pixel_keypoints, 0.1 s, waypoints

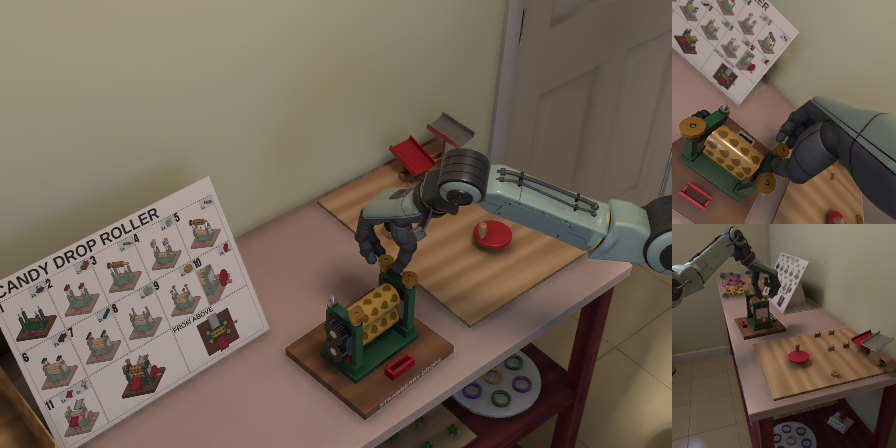R 86 58 1740, 1 75 66, -76 -43 49, 27, tips 19 34 148, 30 80 150, 7 79 149, -13 51 67. Base. Camera 1358, 0 -75 -66

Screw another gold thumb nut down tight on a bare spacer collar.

R551468501562556503537544498t500500500i500499500m500500500r500499506 B501500500
